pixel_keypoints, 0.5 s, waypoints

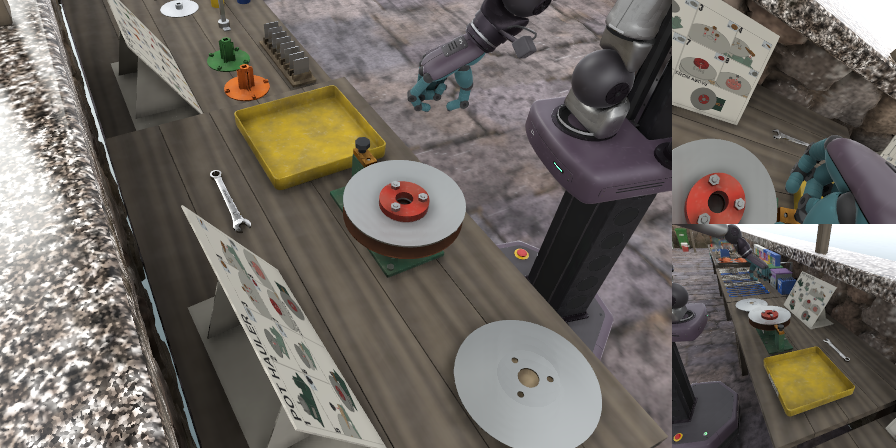R 180 -199 969, -1 68 73, -100 6 -7, 16, tips 17 25 107, 17 68 107, 6 43 74, -10 40 66, -22 39 60. Base. Camera 1674, 1 -68 -73

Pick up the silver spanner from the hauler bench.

R600326589601403581581404581t501500500i500500500m500500500r500500500l500500500 B500500500
